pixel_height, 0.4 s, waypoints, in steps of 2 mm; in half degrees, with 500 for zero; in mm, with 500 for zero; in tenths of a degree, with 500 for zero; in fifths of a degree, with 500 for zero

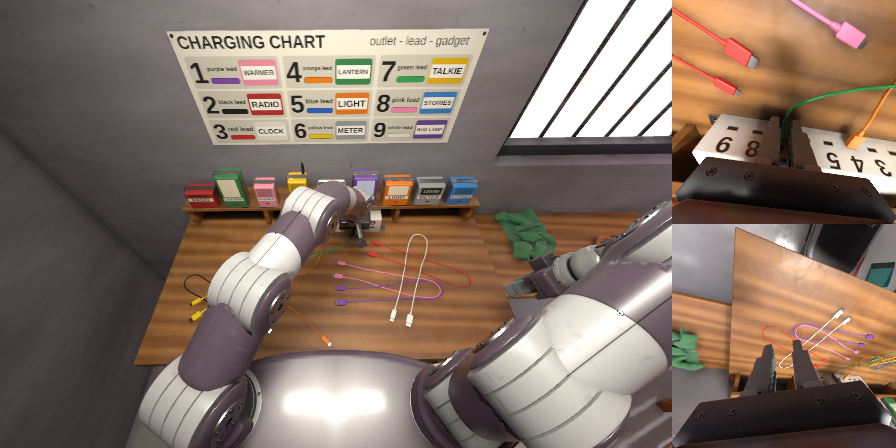R 416 596 279, -21 95 23, -87 -7 -48, 26. L 56 762 564, 0 96 27, -100 0 -1, 16. Base. Head 0 52. Camera 1623, 0 79 61, 100 0 0

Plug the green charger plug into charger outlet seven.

R515286514 L352230430500500500515 B500500500
